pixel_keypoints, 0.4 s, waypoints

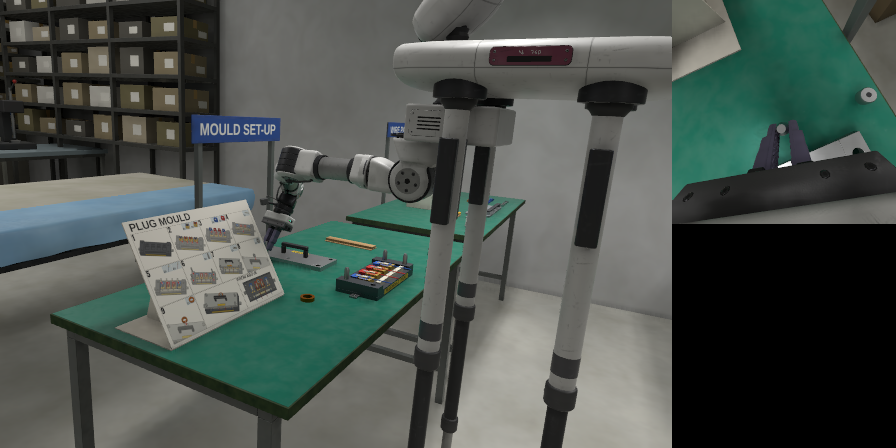R -238 77 1670, -38 91 -18, -76 -19 63, 15. Base. Camera 523, 6 -97 -22

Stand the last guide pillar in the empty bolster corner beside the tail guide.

R456463474444511477440510472 B500500500
